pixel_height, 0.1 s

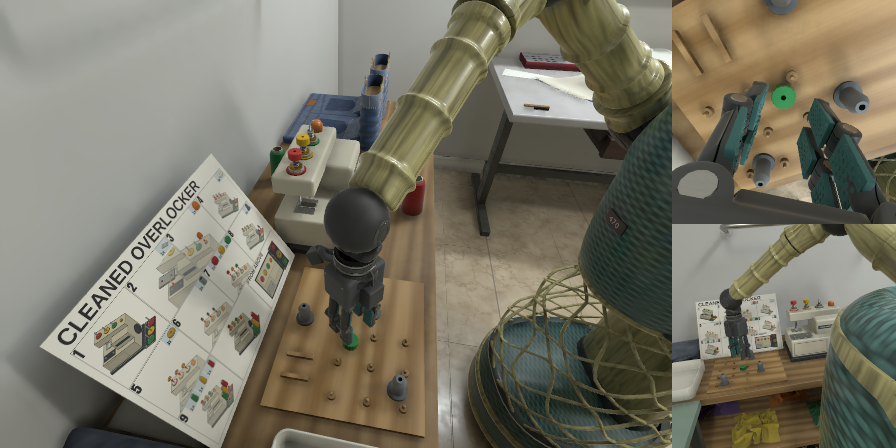R 29 538 354, 1 100 0, 76 0 64, 41. Base. Camera 617, 0 66 75, 100 0 0

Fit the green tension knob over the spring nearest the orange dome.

R351319076500500500500 B500500500
